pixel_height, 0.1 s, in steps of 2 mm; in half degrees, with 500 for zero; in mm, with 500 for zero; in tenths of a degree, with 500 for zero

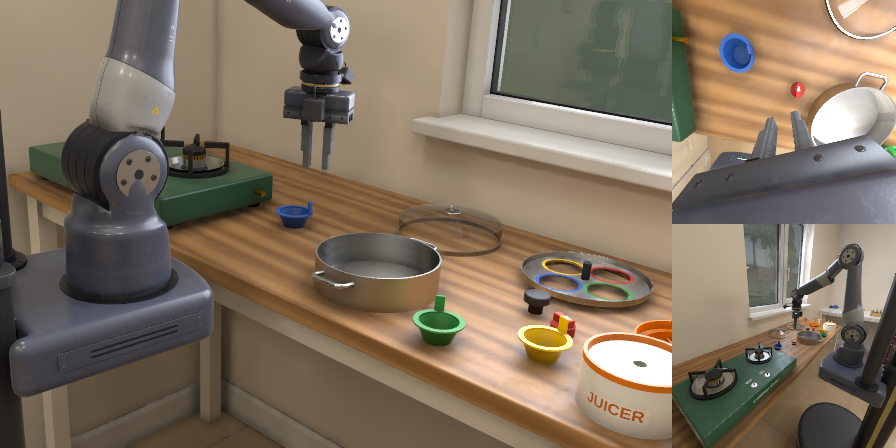R -15 336 1299, 0 100 1, 97 0 -23, 23. Base. Camera 1350, 2 33 94, 100 -5 0

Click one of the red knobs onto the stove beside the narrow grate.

R316160507500500500500 B502473501
